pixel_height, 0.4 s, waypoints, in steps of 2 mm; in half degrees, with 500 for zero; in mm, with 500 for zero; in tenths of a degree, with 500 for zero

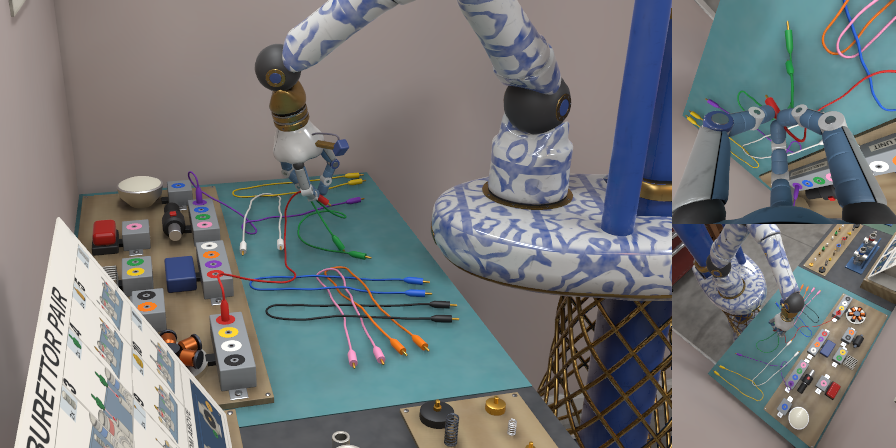R -41 543 1352, 20 95 23, -87 28 -41, 8, tips 0 -21 144, 7 -4 138, -6 -4 138. Base. Camera 1476, 0 41 91, 100 -1 0

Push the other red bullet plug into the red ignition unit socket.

R268194482476505552515t500490505i479499486m519499487 B500500500
